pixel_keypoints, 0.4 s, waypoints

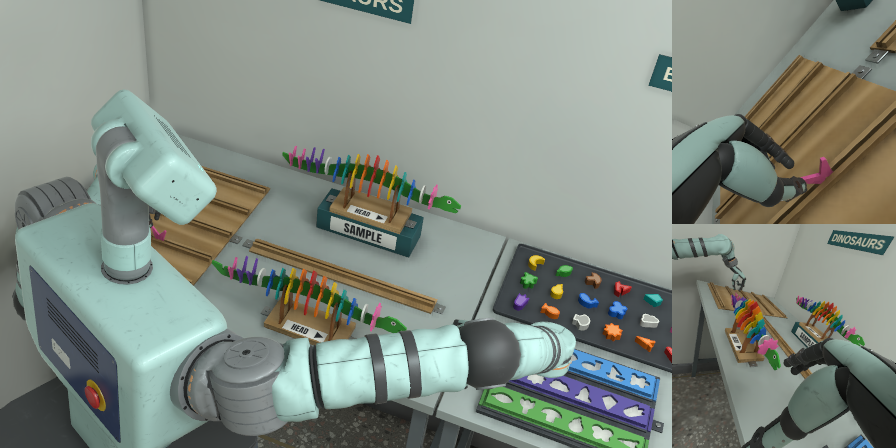R 208 236 1571, -51 64 58, -28 -76 59, 81, tips 13 -10 103, 18 89 104, 3 90 105. L -400 -10 1962, -6 76 65, -39 58 -72, 6, tips 13 -26 105, 13 -53 106, 5 -37 63. Base. Camera 1354, 7 -76 -65

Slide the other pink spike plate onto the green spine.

R659640500t500500500i500500500 L314441509316508510320500508t500496499i500503500m500500500 B500500500
